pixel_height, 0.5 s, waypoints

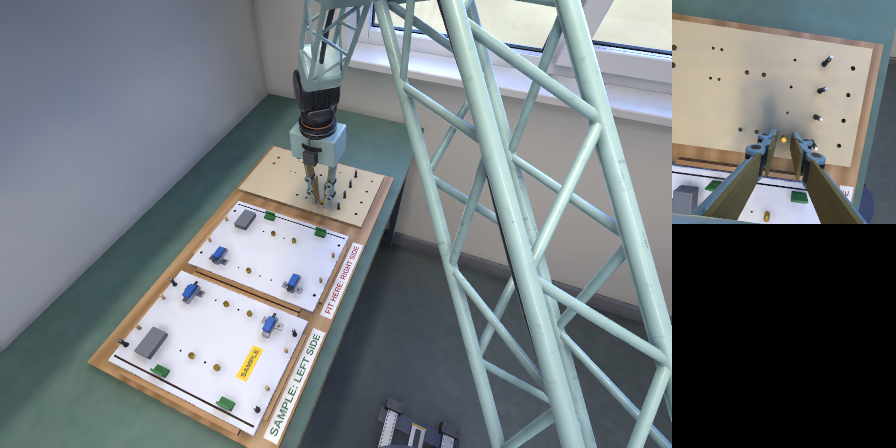R -43 693 665, 0 100 0, 93 0 -38, 26. Camera 750, 0 78 63, 100 0 0

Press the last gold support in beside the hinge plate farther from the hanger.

R321197057500500500475
